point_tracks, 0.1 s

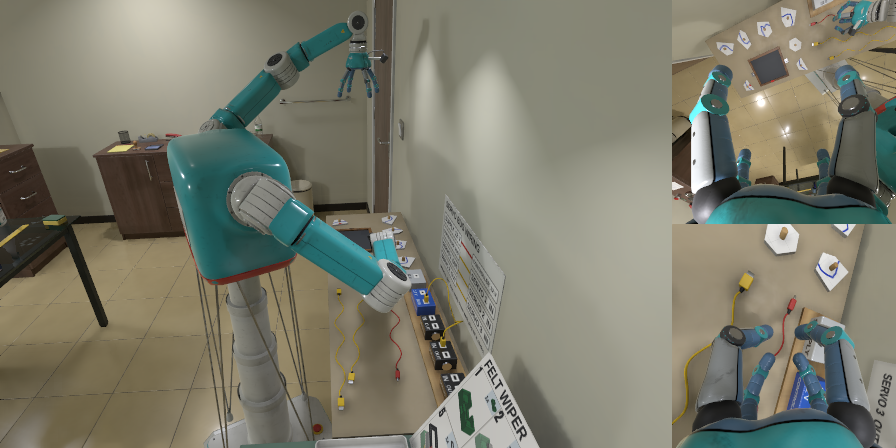R 174 156 1363, 17 47 87, 94 18 -28, 36, tips 0 -25 123, 25 0 123, 0 24 123, -24 0 123. L 79 -456 1370, 4 89 45, 44 39 -81, 126, tips 0 73 123, 73 0 123, 0 -73 123, -73 0 123. Base. Camera 868, -4 -89 -45
0: (383.6, 254.6, 1.258)
1: (377.8, 266.8, 1.370)
2: (393.7, 270.2, 1.355)
3: (0.000, -0.025, 0.123)
4: (0.025, 0.000, 0.123)
5: (0.000, 0.024, 0.123)
6: (-0.024, 0.000, 0.123)
10: (357.4, 53.2, 1.316)
11: (368.6, 93.6, 1.311)
12: (347.9, 88.4, 1.429)
13: (0.000, 0.073, 0.123)
14: (0.073, 0.000, 0.123)
15: (0.000, -0.073, 0.123)
16: (-0.073, 0.000, 0.123)
base: (0.000, 0.000, 0.000)

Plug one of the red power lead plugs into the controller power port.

0: (384.6, 255.5, 1.267)
1: (378.7, 263.8, 1.384)
2: (393.8, 269.4, 1.367)
4: (0.025, 0.000, 0.124)
5: (0.000, 0.025, 0.124)
10: (357.3, 53.2, 1.316)
11: (368.6, 93.6, 1.311)
12: (347.9, 88.4, 1.429)
